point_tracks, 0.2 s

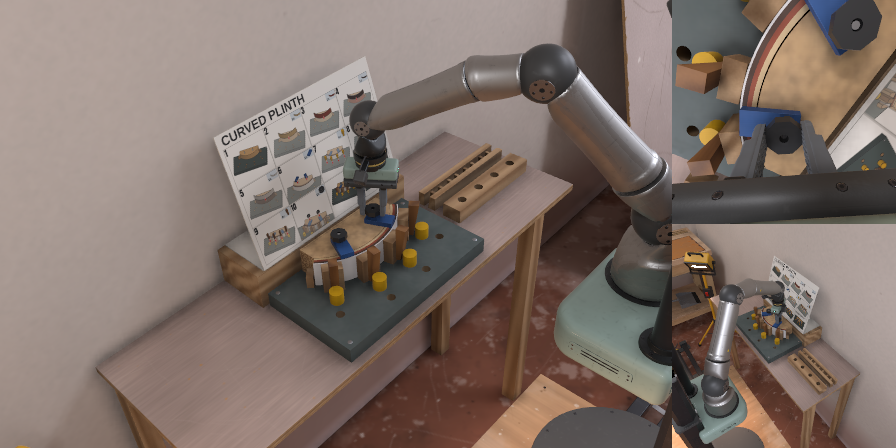R 80 -32 1599, 7 78 63, -98 -6 18, 32. Base. Camera 1958, -7 -78 -63
0: (369.8, 162.2, 1.523)
1: (383.9, 208.7, 1.594)
2: (359.9, 207.4, 1.603)
base: (0.000, 0.000, 0.000)

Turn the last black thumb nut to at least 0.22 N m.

0: (369.6, 162.7, 1.524)
1: (375.6, 210.0, 1.594)
2: (368.1, 206.9, 1.604)
